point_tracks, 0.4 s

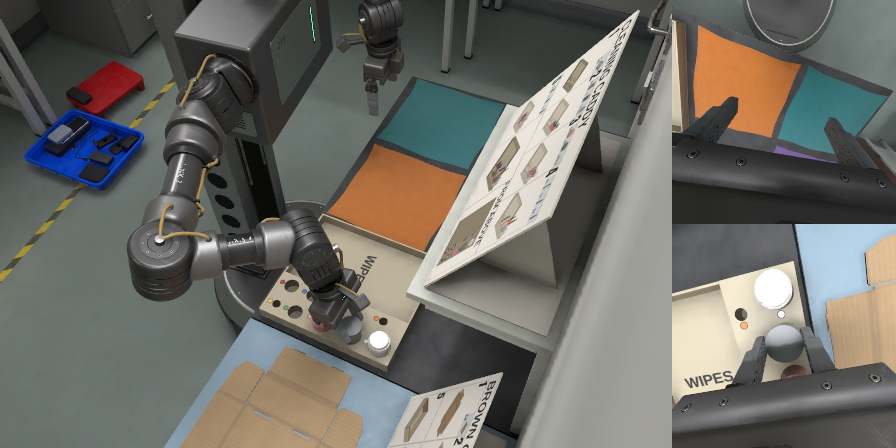R 30 203 1330, 32 67 67, -47 73 -50, 44. L 107 -297 1515, 8 60 80, 39 -76 53, 110. Base. Camera 1253, -8 -60 -80
0: (330.1, 288.4, 1.250)
1: (357.2, 312.2, 1.347)
2: (342.4, 338.1, 1.314)
10: (381.0, 49.2, 1.419)
11: (392.2, 73.7, 1.549)
12: (372.2, 111.0, 1.481)
base: (0.000, 0.000, 0.000)

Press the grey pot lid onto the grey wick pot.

0: (331.6, 292.9, 1.259)
1: (356.9, 317.8, 1.354)
2: (344.4, 339.8, 1.326)
10: (381.6, 50.0, 1.418)
11: (392.6, 74.3, 1.548)
12: (372.7, 111.8, 1.480)
